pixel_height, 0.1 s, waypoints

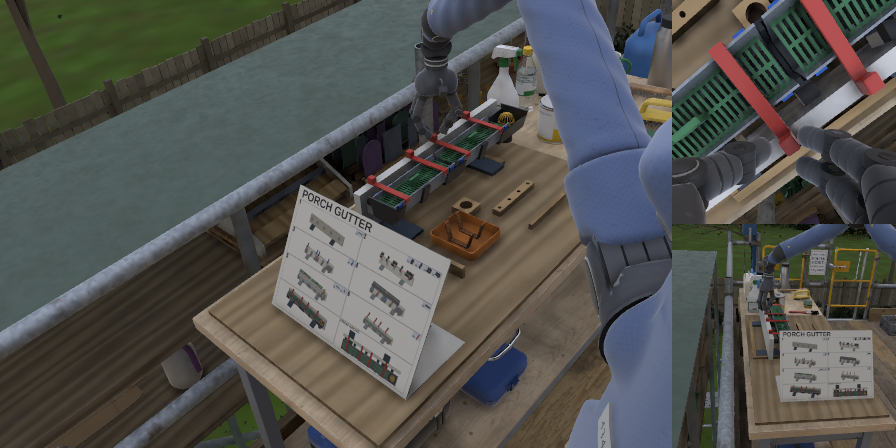R 164 860 1500, -4 100 -1, -100 -4 -6, 22, tips 0 -23 176, 15 22 178, -15 22 178. Base. Camera 1050, -8 61 79, 99 13 0

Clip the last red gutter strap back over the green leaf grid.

R439117230500501500537t500478500i500522500m500522500 B500500500
